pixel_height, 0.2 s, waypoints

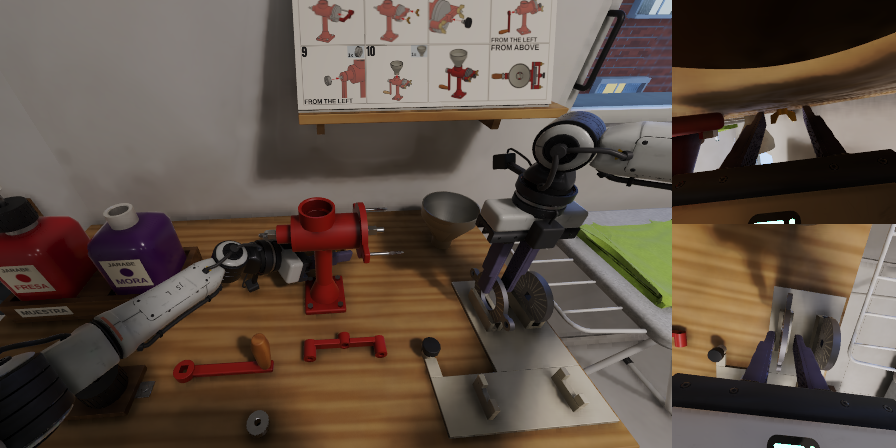R 282 397 342, 0 100 0, 100 0 8, 30. L 5 471 516, 78 34 53, -56 0 83, 58. Base. Head -6 38. Camera 479, 0 61 79, 100 0 0

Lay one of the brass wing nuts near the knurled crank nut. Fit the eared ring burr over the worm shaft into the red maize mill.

R496282081500500500470 L337246008500500500460 B500500500 E500500
